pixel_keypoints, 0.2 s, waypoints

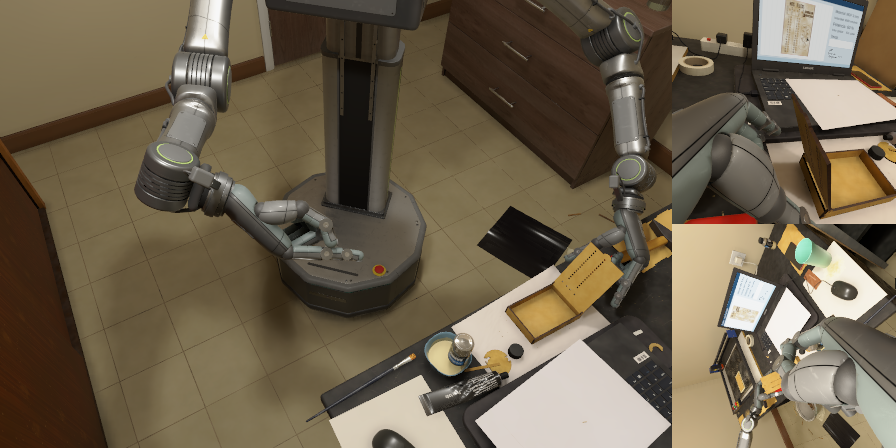R 5 -20 754, 93 -29 22, 26 95 17, 0, tips 39 92 113, 34 127 147, 6 48 76, -12 44 70, -26 44 65. L 564 119 1119, -62 71 33, -49 -68 55, 79, tips 18 10 148, 18 -122 149, 7 -51 89, -12 -48 79, -25 -46 71. Camera 1020, -1 -62 -78

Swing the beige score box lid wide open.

R424515500t500500500i500506497m500500500r500500500l500500500 L818501488754534491792587487t500500500i500500500m500500500r500500499l500500500
